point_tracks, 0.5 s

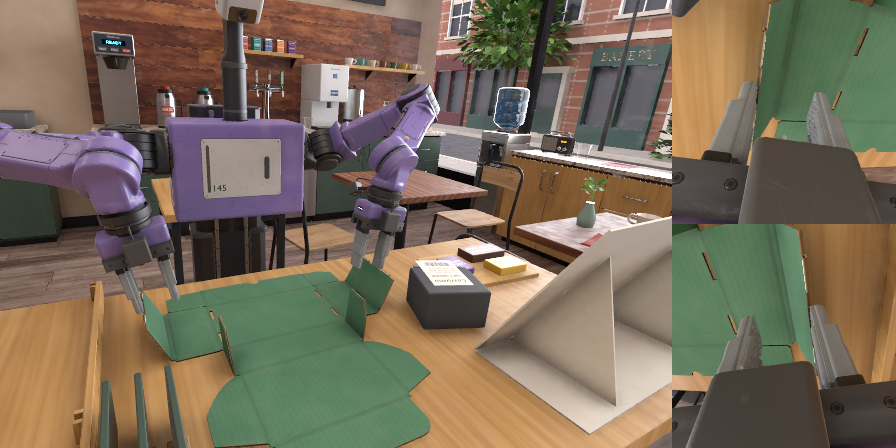R -286 116 633, 13 91 39, -88 29 -38, 43. L 65 76 813, -22 95 22, -86 -8 -51, 44. Base. Camera 401, 5 -95 -31
0: (129.7, 227.7, 0.586)
1: (175.2, 289.1, 0.645)
2: (133.6, 303.4, 0.621)
10: (381.1, 203.6, 0.787)
11: (353.7, 259.6, 0.797)
12: (379.2, 260.6, 0.830)
base: (0.000, 0.000, 0.000)

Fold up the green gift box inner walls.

0: (144.4, 242.0, 0.600)
1: (212.4, 279.1, 0.669)
2: (176.0, 307.2, 0.654)
10: (372.8, 215.8, 0.786)
11: (329.4, 261.5, 0.771)
12: (351.7, 273.1, 0.805)
